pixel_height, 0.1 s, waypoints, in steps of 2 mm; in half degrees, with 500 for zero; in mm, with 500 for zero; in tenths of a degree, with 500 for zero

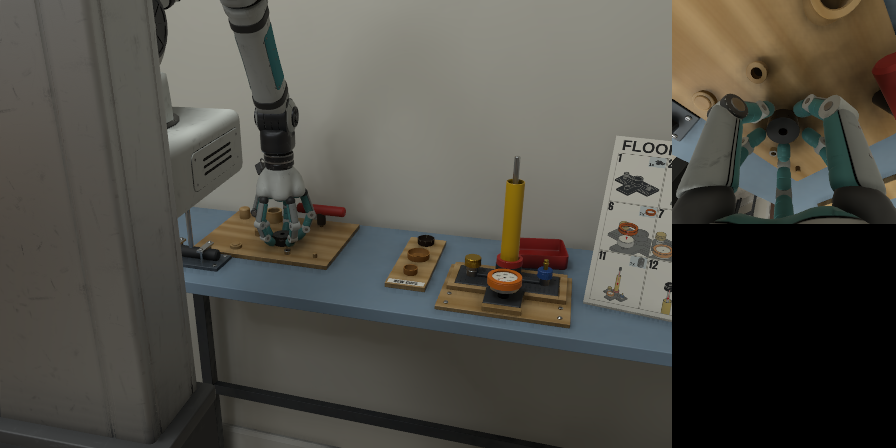R -122 566 1317, 0 100 0, 91 0 -43, 48, tips 0 -32 147, 31 -10 146, 19 26 147, -19 26 146, -31 -10 147. Base. Camera 1356, -1 38 92, 100 2 0

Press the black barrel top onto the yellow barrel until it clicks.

R282234395501500500495t500504500i498500500m498497500r502498500l504501500 B500501500
